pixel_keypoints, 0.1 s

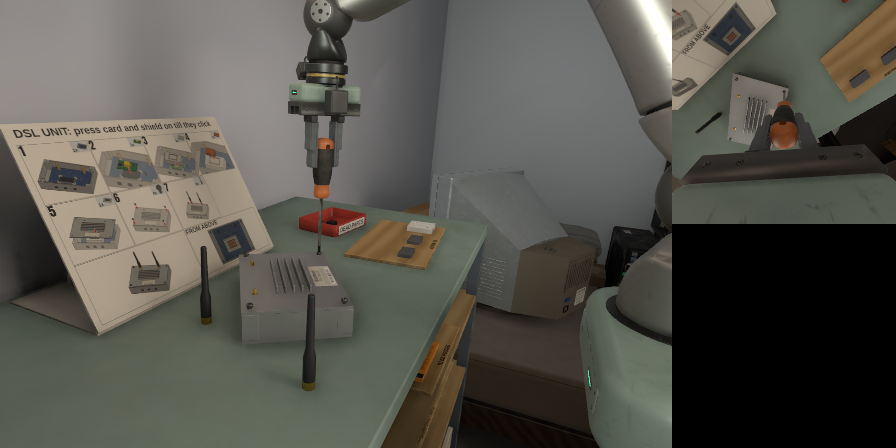R -22 -108 758, -5 96 27, 84 -11 53, 31. Base. Camera 322, 4 -96 -28

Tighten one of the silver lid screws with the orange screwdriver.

R488295502473405518498406486 B500500500
